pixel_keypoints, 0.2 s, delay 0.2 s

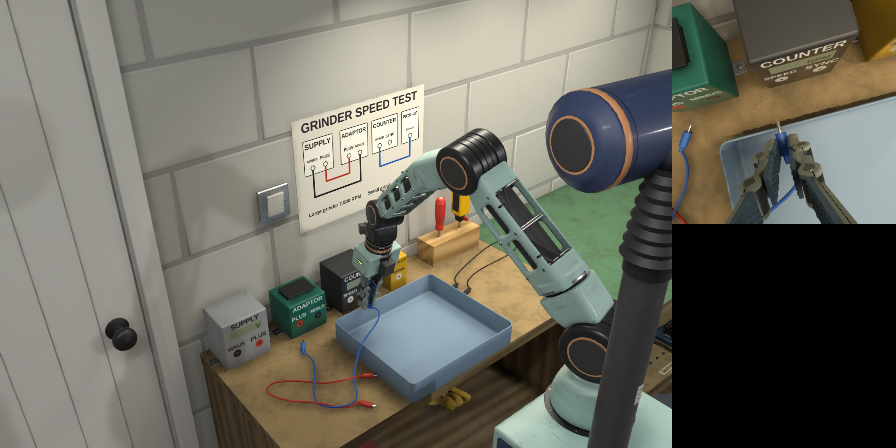R 77 186 1597, -11 75 65, 80 -32 50, 12. Base. Camera 1045, -5 -87 -49

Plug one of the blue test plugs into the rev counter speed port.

R534555508524610509531604506 B500500500
